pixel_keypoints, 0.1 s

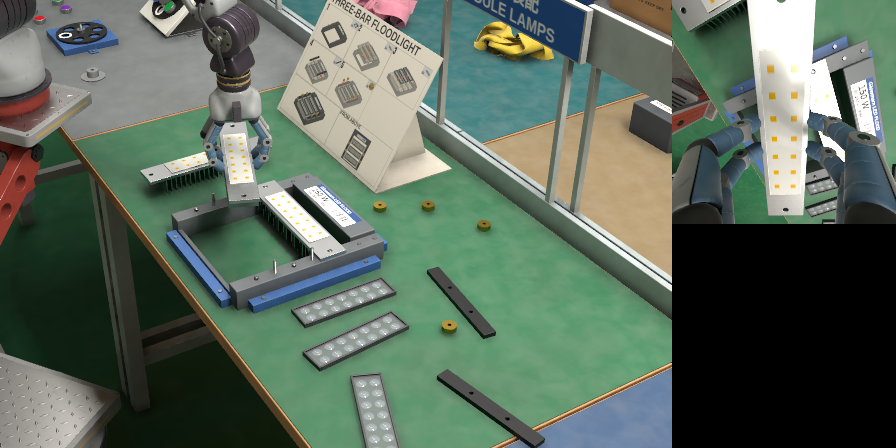R -180 -120 1906, -1 82 57, 99 -9 14, 47, tips 18 -31 146, 18 32 146, -18 32 146, -18 -32 146. Base. Camera 1128, 0 -83 -56

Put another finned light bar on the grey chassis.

R412336487400428485427419489t500531488i500456480m500456480r500544479 B500500500
